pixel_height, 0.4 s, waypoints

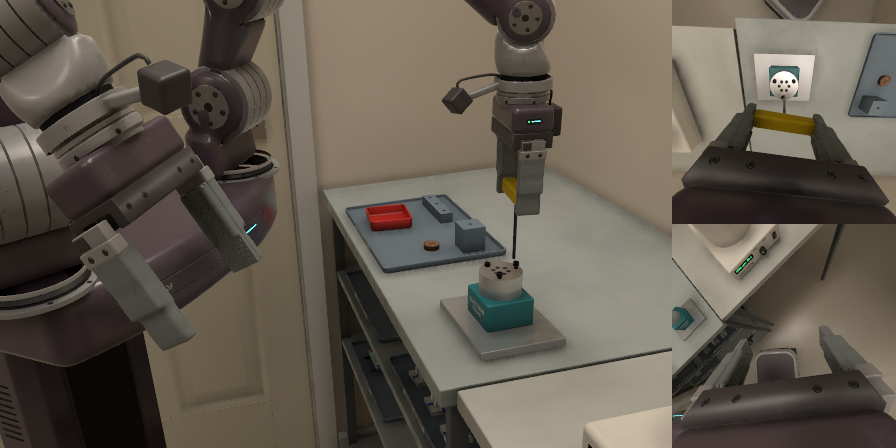R -109 223 433, 48 87 -10, -34 8 -94, 94. L 216 307 811, -1 100 0, -5 0 100, 75. Base. Camera 503, -3 38 92, 100 7 0

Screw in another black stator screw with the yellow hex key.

R207287280 L519193196501399499490 B500500500
